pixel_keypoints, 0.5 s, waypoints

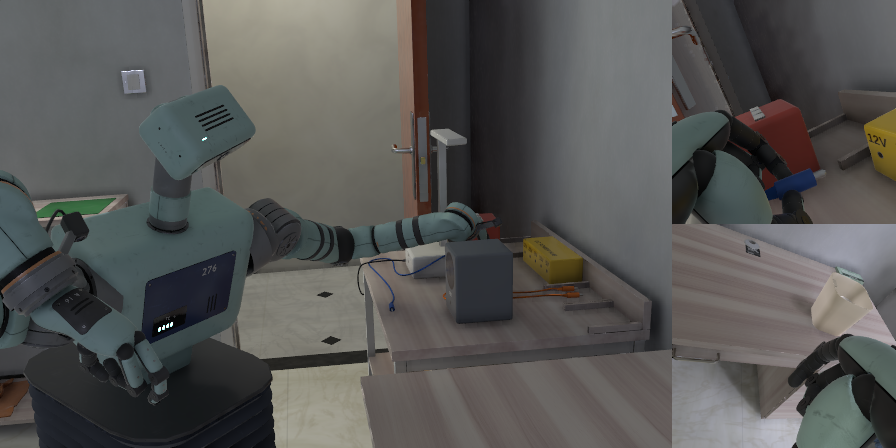R -195 157 625, 11 85 51, 85 18 -49, 37, tips 13 5 95, 12 73 96, 5 37 62. L 383 50 1657, 56 66 50, 1 59 -80, 2, tips 15 -27 90, 16 -44 92, 5 -38 52. Base. Camera 574, -6 -96 -26

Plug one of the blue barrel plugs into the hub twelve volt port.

R258593500273730502318760498t500500500i500500500m500500500 L652496536672544538671539534t501490496i502511492m500500501 B500500500
